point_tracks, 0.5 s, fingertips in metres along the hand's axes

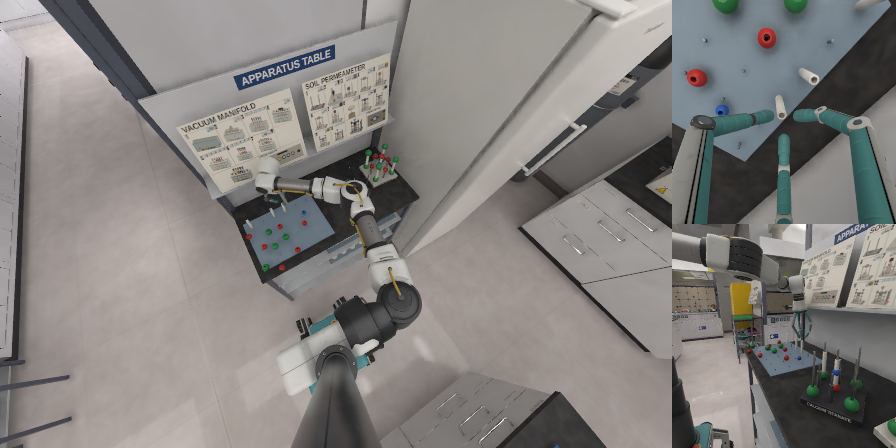R -286 -121 1166, -6 34 94, -66 -72 22, 29, tips 0 -21 200, 18 10 200, -18 11 199. Base. Camera 1110, 0 -44 -90
0: (275.6, 188.5, 1.053)
1: (282.8, 203.0, 1.161)
2: (277.1, 196.5, 1.171)
3 thumb: (0.000, -0.021, 0.200)
4 index: (0.018, 0.010, 0.200)
5 middle: (-0.018, 0.011, 0.199)
base: (0.000, 0.000, 0.000)

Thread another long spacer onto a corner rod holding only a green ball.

0: (277.6, 192.8, 1.087)
1: (284.4, 206.5, 1.194)
2: (278.8, 200.2, 1.204)
3 thumb: (0.000, -0.020, 0.200)
4 index: (0.018, 0.011, 0.199)
